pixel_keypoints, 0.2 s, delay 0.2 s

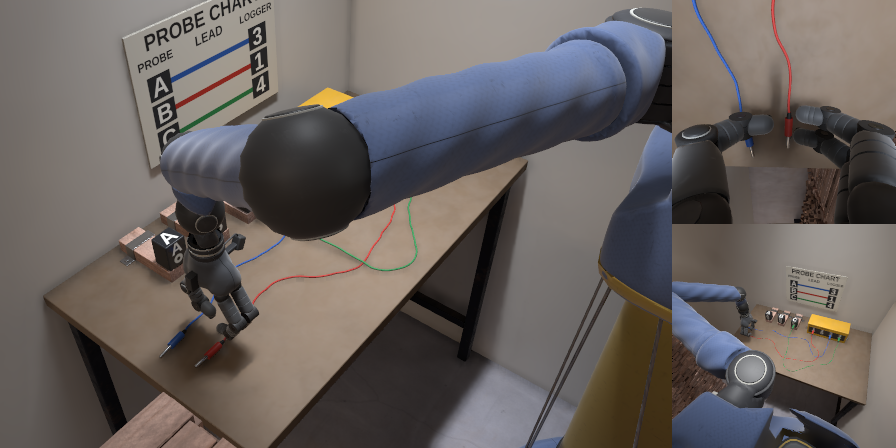R -214 178 1196, 0 76 66, 79 40 -46, 24, tips 0 -24 158, 15 23 160, -15 22 160. Base. Camera 979, 1 -75 -66

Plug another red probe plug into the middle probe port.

R372593485370653485388670486t500500500i500500500m500500500 B500500500
